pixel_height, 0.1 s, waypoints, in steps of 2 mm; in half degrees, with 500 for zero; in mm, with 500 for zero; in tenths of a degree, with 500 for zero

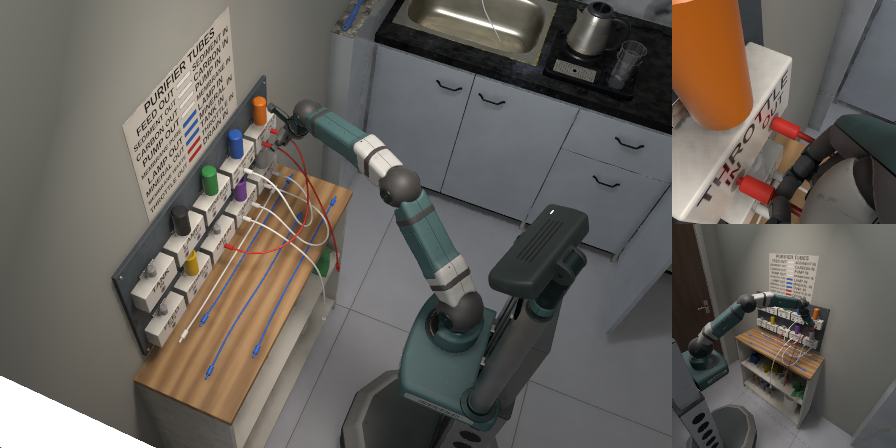R -98 1434 1331, -57 79 -22, 29 44 85, 0, tips 18 38 106, 19 52 108, 7 46 63. Base. Camera 2517, 5 80 60, 100 -6 0

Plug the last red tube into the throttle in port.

R268147540501500499500t502517490i504485490m500500499
